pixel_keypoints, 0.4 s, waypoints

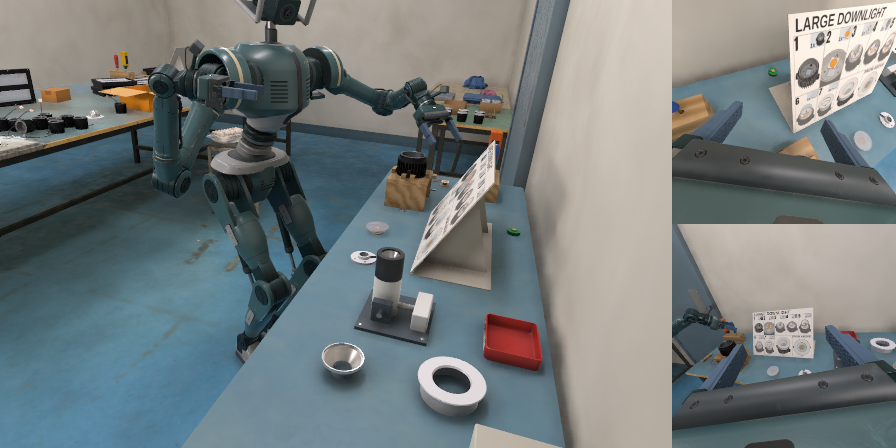R -185 -305 1051, 99 11 5, 0 37 -93, 110. L 352 -274 1462, 41 87 -29, -81 20 -54, 110. Base. Camera 566, 5 -91 -41

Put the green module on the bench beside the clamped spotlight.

R368293500 L590328500 B525562462
